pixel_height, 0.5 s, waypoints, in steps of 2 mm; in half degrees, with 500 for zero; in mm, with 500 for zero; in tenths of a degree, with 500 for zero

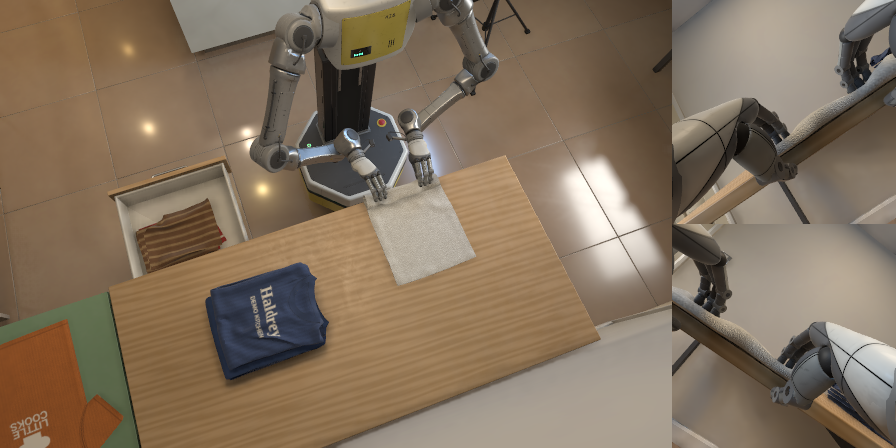R 163 1653 692, 35 61 -71, 28 -79 -54, 37, tips 14 24 134, 25 77 135, 6 78 135, -12 78 132. L 314 1654 748, 18 61 -77, -12 79 60, 38, tips 14 -24 134, 25 -78 136, 7 -78 135, -11 -79 131. Base. Camera 2459, 0 94 33, 100 0 0

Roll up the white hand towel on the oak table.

R378193403487500495493t501504500i500495500m500495500r500496500 L419179402487500495492t500494499i500504499m500502499r500506500 B500500500
